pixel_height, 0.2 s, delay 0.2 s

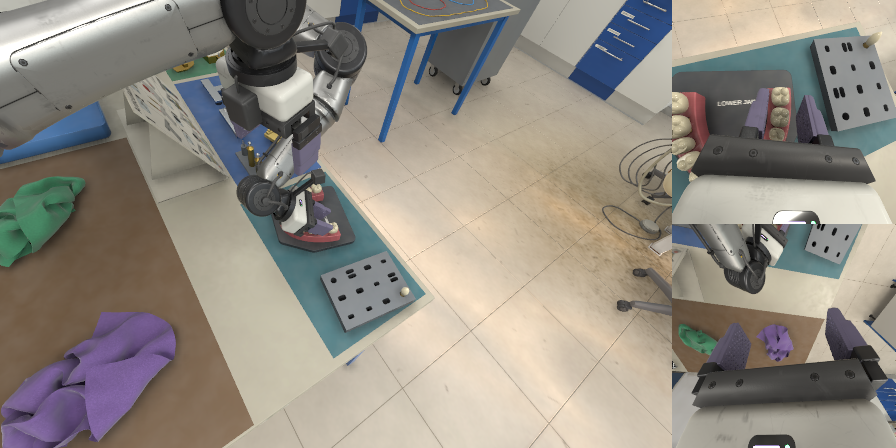R -43 276 318, 9 99 7, 80 -3 -60, 94. L 48 588 416, 82 57 10, 13 0 -99, 36. Base. Camera 676, 11 82 57, 99 -13 0

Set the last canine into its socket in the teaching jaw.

R275140400 L353234116500545500492
